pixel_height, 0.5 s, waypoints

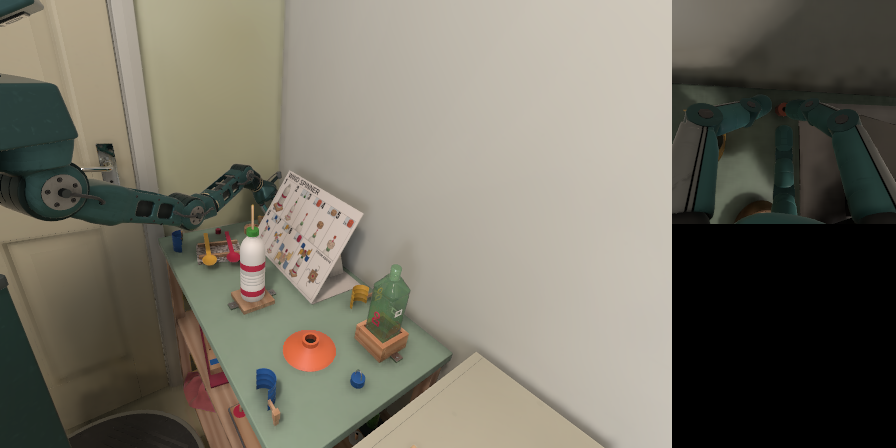R -142 526 1152, 66 74 12, 22 -4 -98, 20, tips 0 -22 152, 9 5 153, -19 11 153. Base. Camera 587, 5 43 90, 99 -11 0

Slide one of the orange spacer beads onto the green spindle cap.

R290220037472450488501t500500500i500500500m500500500 B500500500
